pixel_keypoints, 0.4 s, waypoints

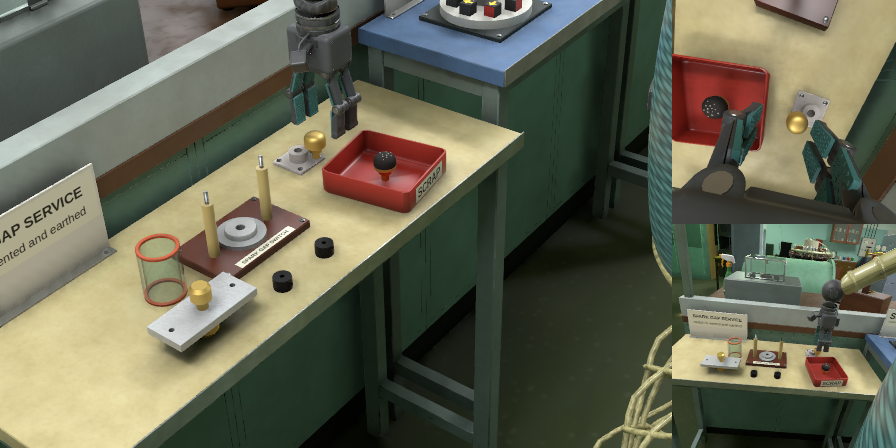R -18 -162 1679, 5 82 57, -78 -32 54, 64. Base. Camera 918, -6 -82 -58

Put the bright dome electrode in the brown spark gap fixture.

R470224507496343507453320507 B500500500
